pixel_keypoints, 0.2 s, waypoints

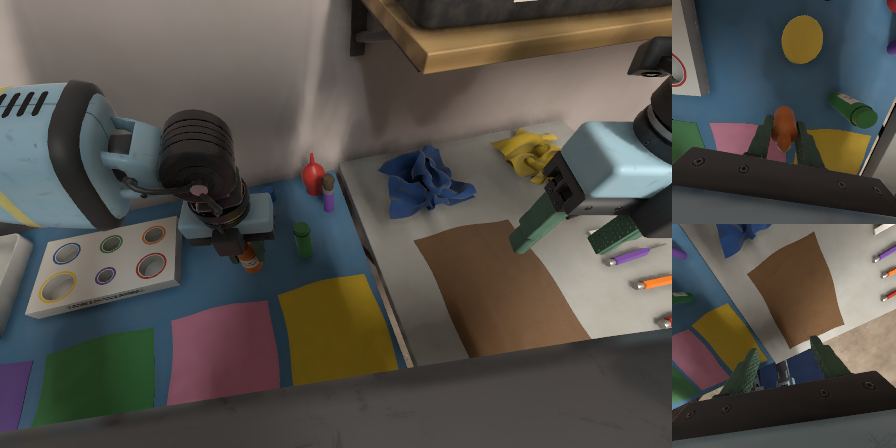R 222 15 286, 0 55 84, 100 1 0, 70. L -142 48 470, -1 56 83, 99 -8 7, 30. Base. Head -8 56. Camera 478, 0 -56 -83

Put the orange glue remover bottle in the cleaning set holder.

R846380499 L354454496398523497370529496 B500500500 E500500
